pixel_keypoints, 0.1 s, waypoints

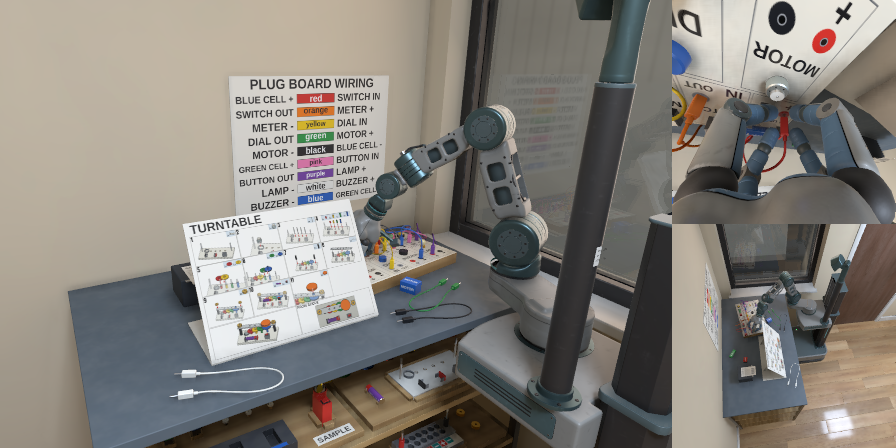R 24 93 1389, -47 75 46, -85 -25 -46, 29, tips 0 -24 158, 23 0 157, 0 24 157, -23 0 157. Base. Camera 610, 2 -94 -33

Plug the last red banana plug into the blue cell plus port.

R507484511512545492493541513t500499500i501500500m500501500r498500500 B500500500
